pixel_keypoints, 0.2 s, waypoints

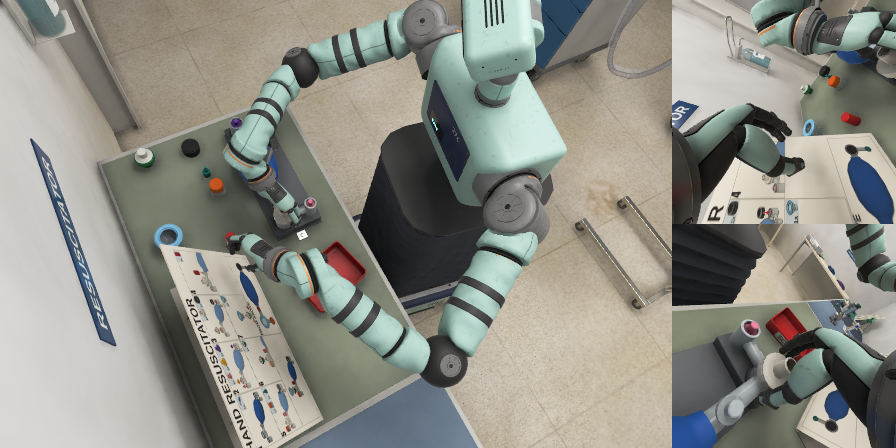R -123 -28 1166, -8 38 92, 74 64 -21, 59, tips 13 3 105, 20 75 106, 5 75 106. L -190 70 1001, -51 37 78, 63 78 3, 35, tips 13 -16 105, 20 -63 105, 5 -63 105. Base. Camera 1156, 8 -38 -92

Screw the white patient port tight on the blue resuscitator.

R447448499434472495462490504t500500500i500500500m500501500 L430519500415565500398534500t500500500i500500500m500500500 B500500500
